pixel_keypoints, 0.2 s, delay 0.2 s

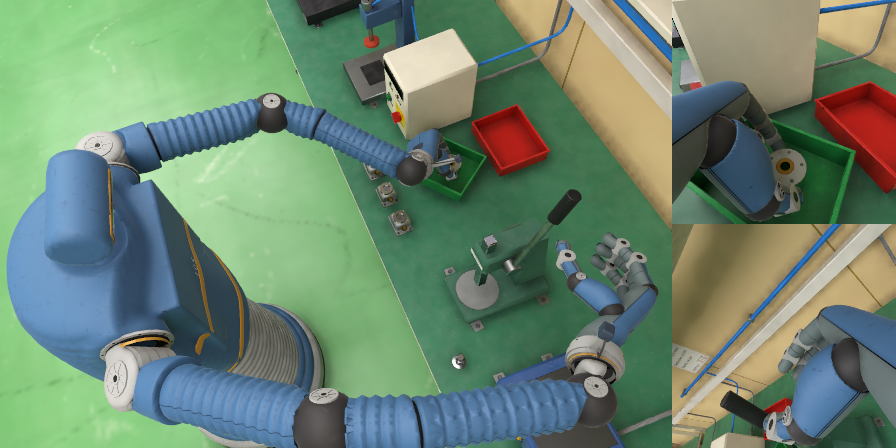R 488 48 1043, -19 -73 66, 98 -6 21, 70, tips 26 27 198, 37 123 200, 7 123 199, -22 123 194. L 361 -194 1717, 58 30 76, 17 86 -47, 37, tips 27 -32 197, 27 -117 199, 11 -72 101, -19 -69 90. Camera 1507, -14 -46 -88

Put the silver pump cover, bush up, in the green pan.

R782612500728538499770533501t500499500m500500500r500500500 L595385500614421499608396502t500502500i500498500m500500500r500500500
